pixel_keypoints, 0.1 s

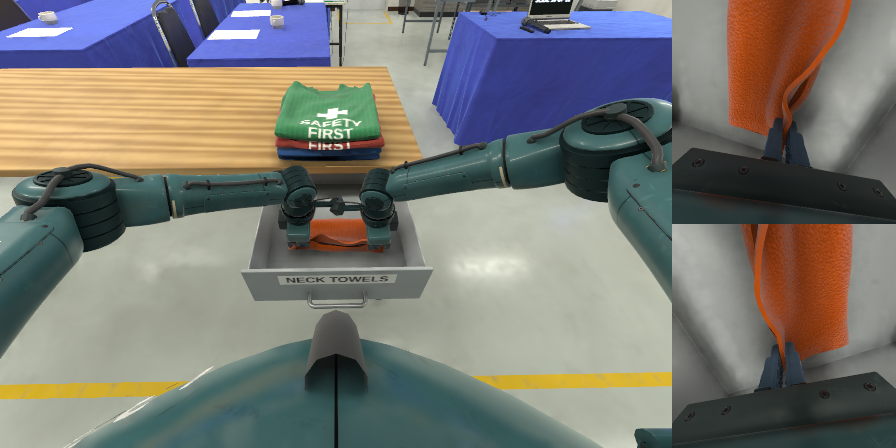R 96 46 670, 8 52 85, -3 -85 53, 6. L -86 40 674, -7 52 85, 2 85 -52, 6. Base. Head 0 48. Camera 1224, 0 -67 -74

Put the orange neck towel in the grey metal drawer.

R540490499538534502537523496 L463486501465531504465521498 B500500500
